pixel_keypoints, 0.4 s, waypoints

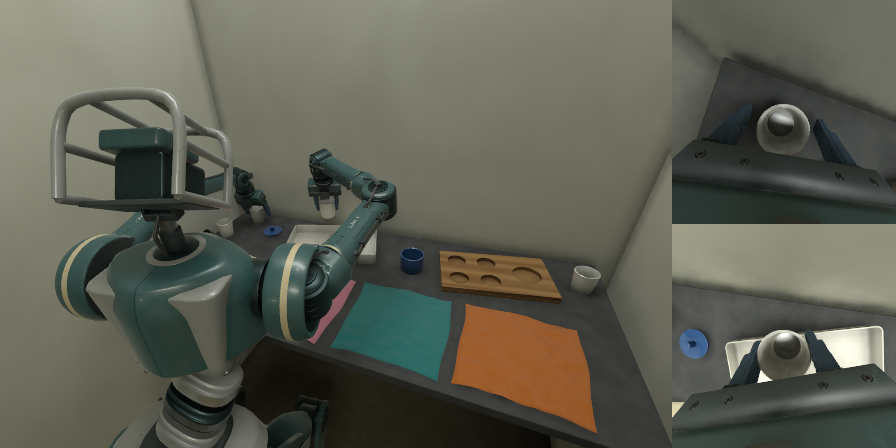R -31 -64 1171, 7 65 75, 100 -4 -6, 57. L -326 -49 1347, 16 60 79, 96 9 -26, 87. Base. Camera 635, -6 -87 -49

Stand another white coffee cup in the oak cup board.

R488435500483472500501472500 L411453501 B500500500
